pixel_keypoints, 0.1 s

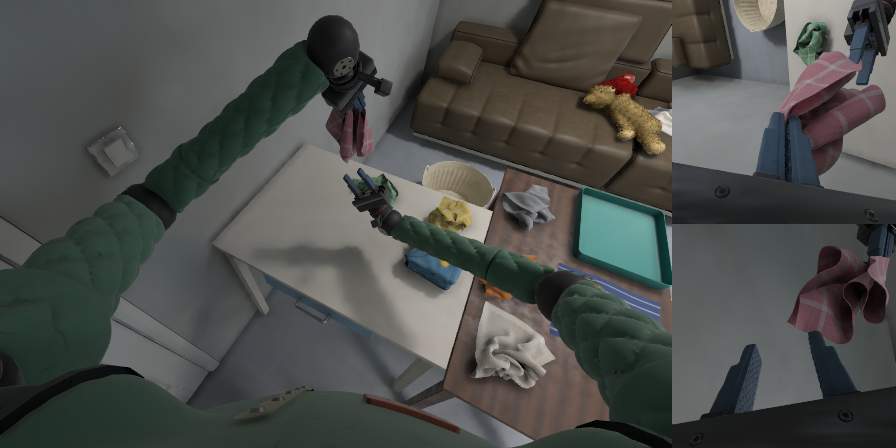R 53 -143 879, -60 -67 -44, 72 -21 -66, 44. L 54 -278 685, 28 6 96, -64 76 14, 2. Base. Head 6 53. Camera 1689, 0 -59 -81

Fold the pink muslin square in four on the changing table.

R535467500507429499523421497 L509279500520324499524317501 B500500500
